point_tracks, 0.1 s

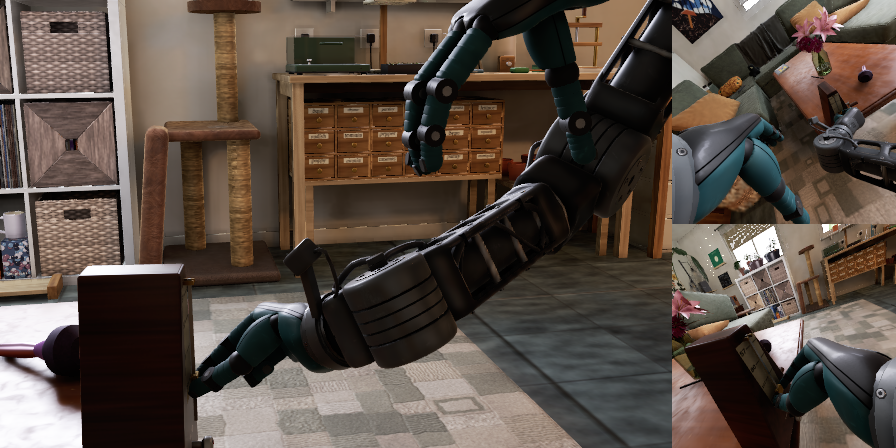R -124 145 707, -81 58 7, -8 -23 97, 3, tips 15 34 124, 15 60 126, 6 44 72, -10 40 63. L 113 -50 507, 1 98 22, 98 -5 19, 96, tips 15 12 123, 21 -106 124, 4 -106 125, -13 -107 122. Camera 386, 0 -98 -22
0: (306.0, 304.6, 0.698)
1: (201.5, 383.0, 0.696)
2: (203.7, 372.7, 0.718)
3: (0.015, 0.034, 0.124)
4: (0.015, 0.060, 0.126)
5: (0.006, 0.044, 0.072)
6: (-0.010, 0.040, 0.063)
10: (510.5, -39.1, 0.481)
11: (581.4, 145.9, 0.518)
12: (420.0, 150.9, 0.495)
13: (0.015, 0.012, 0.123)
14: (0.021, -0.106, 0.124)
15: (0.004, -0.106, 0.125)
16: (-0.013, -0.107, 0.122)

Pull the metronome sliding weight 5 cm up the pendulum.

0: (304.8, 297.8, 0.696)
1: (200.0, 375.8, 0.694)
2: (202.0, 366.9, 0.714)
3: (0.015, 0.041, 0.122)
4: (0.016, 0.052, 0.123)
5: (0.006, 0.044, 0.069)
6: (-0.010, 0.040, 0.060)
10: (510.2, -39.5, 0.481)
11: (581.1, 145.7, 0.518)
12: (419.5, 150.6, 0.495)
